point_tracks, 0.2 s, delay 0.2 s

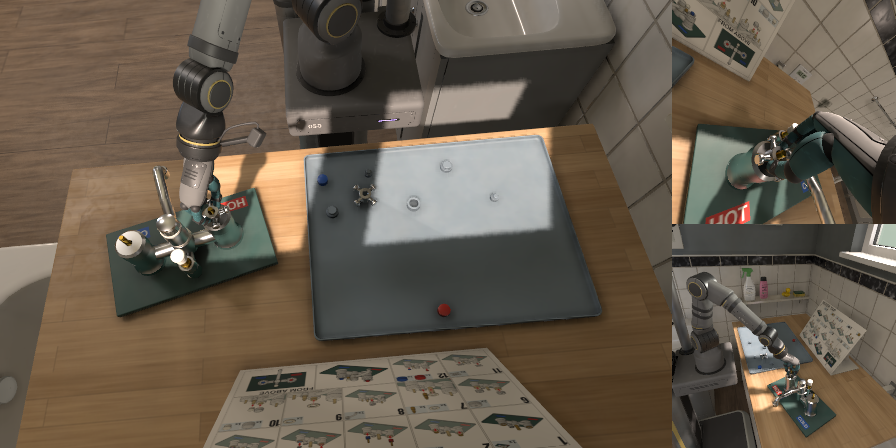R -211 -21 724, 4 42 91, -43 83 -36, 9, tips 13 24 104, 13 55 105, 5 38 53. Base. Camera 1600, -3 -41 -91
0: (185.5, 173.8, 0.615)
1: (215.2, 203.6, 0.729)
2: (206.0, 217.7, 0.719)
3: (0.013, 0.024, 0.104)
4: (0.013, 0.055, 0.105)
5: (0.005, 0.038, 0.053)
base: (0.000, 0.000, 0.000)

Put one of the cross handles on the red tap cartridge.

0: (185.7, 174.0, 0.615)
1: (216.9, 201.3, 0.731)
2: (204.5, 220.4, 0.717)
3: (0.012, 0.015, 0.105)
4: (0.013, 0.063, 0.105)
5: (0.005, 0.037, 0.056)
